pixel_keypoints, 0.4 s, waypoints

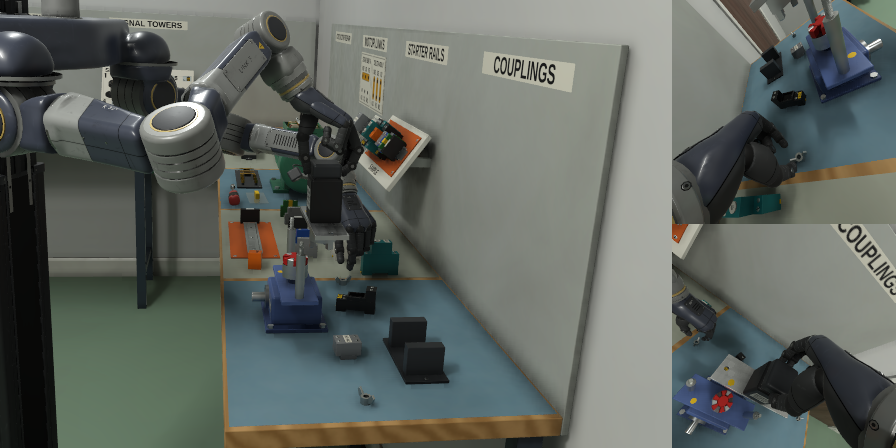R -16 -97 1228, -5 96 27, 99 0 17, 44, tips 15 16 125, 24 75 125, 7 76 125, -10 42 56, -22 41 51. L 20 77 1506, -6 96 27, -44 -27 86, 14, tips 15 -26 124, 15 -67 125, 6 -44 74, -10 -40 66, -22 -39 59. Base. Camera 529, 5 -96 -27

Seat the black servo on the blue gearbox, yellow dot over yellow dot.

R469300525452404525480405523t502530493i499486498m499486496r501500500l500500500 L512469500505549500512556500t500500500i499500500m500500500r500500499l500500500 B500499500
